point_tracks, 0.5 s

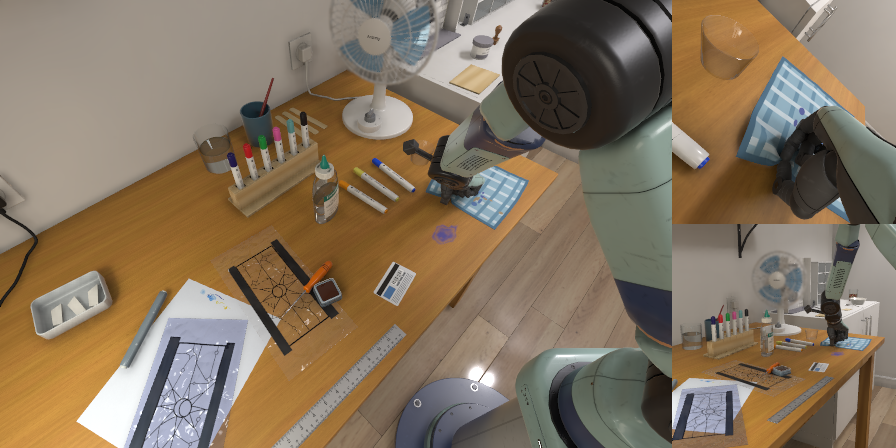R 274 -62 833, 1 61 79, 65 -60 46, 0, tips 17 39 107, 19 53 107, 6 43 73, -10 40 65, -21 39 59. Camera 619, -1 -61 -79
0: (461.4, 160.5, 0.739)
1: (445.5, 200.1, 0.829)
2: (449.6, 195.4, 0.838)
3: (0.017, 0.039, 0.107)
4: (0.019, 0.053, 0.107)
5: (0.006, 0.043, 0.073)
6: (-0.010, 0.040, 0.065)
7: (-0.021, 0.039, 0.059)

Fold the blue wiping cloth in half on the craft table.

0: (475.7, 137.4, 0.735)
1: (453.8, 184.1, 0.810)
2: (457.4, 180.8, 0.822)
3: (0.019, 0.044, 0.104)
4: (0.020, 0.048, 0.105)
5: (0.006, 0.043, 0.067)
6: (-0.010, 0.040, 0.060)
7: (-0.021, 0.040, 0.054)
